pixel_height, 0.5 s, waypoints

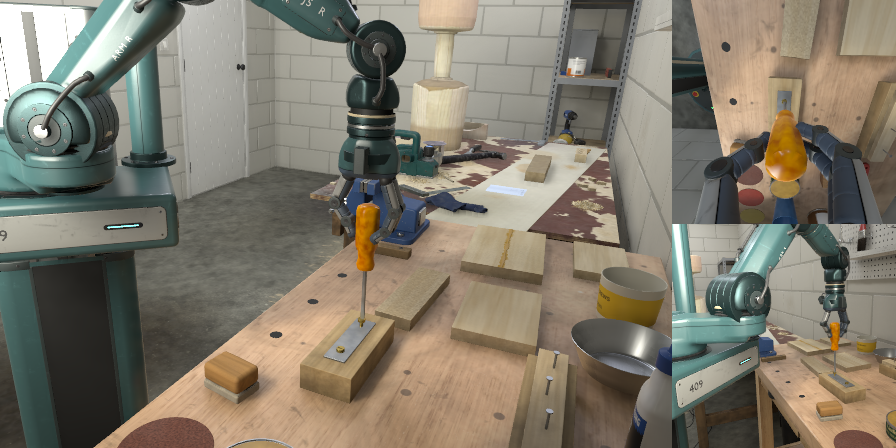R 47 235 653, 0 100 0, 94 0 -34, 19, tips 0 -17 121, 10 18 122, -10 16 122. Camera 417, 1 33 94, 100 -3 0

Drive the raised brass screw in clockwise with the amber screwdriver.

R364232178500623500486t500523488i500480492m500483493
